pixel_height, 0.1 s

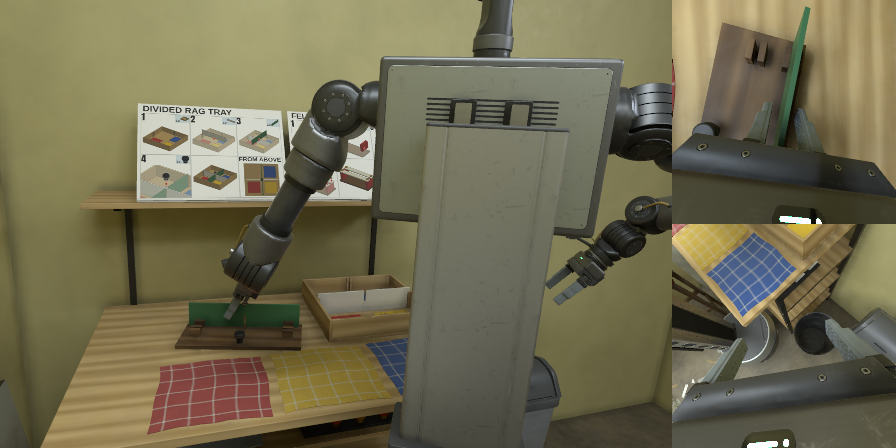R 597 407 1106, -62 76 17, 26 0 96, 110. L -290 556 1223, -50 87 -3, -6 0 100, 32. Base. Camera 614, 1 22 98, 100 -4 0

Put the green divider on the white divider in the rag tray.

R554290207 L229313052500500500500 B500500500
